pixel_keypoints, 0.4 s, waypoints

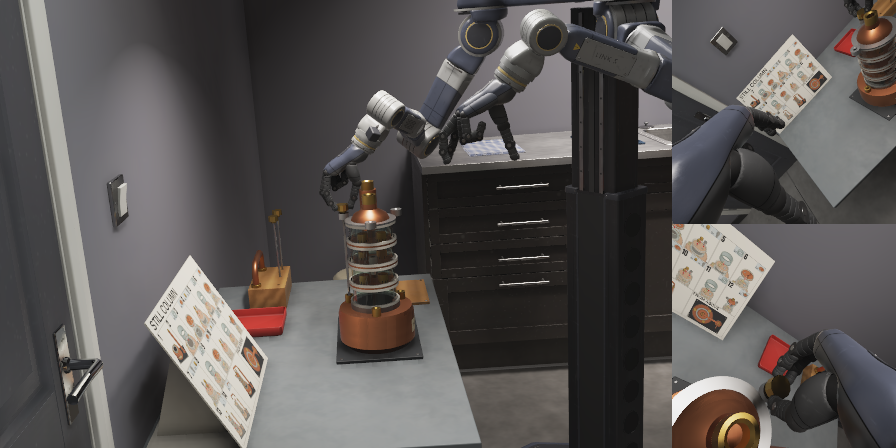R 16 -46 1910, 9 97 24, -99 6 10, 19, tips 15 30 124, 24 65 125, 6 64 125, -10 43 56, -22 42 51. L 258 -124 1481, 8 97 24, 96 0 -29, 96, tips 15 12 123, 24 -106 124, 6 -106 125, -10 -41 66, -21 -39 60. Base. Camera 753, -8 -97 -24

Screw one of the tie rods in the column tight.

R502392499515470495496469503t500498500i500502500m500501500r500500500l501500500 L640295500t500500499i500500500m500500500r500500499l500500500 B500500500
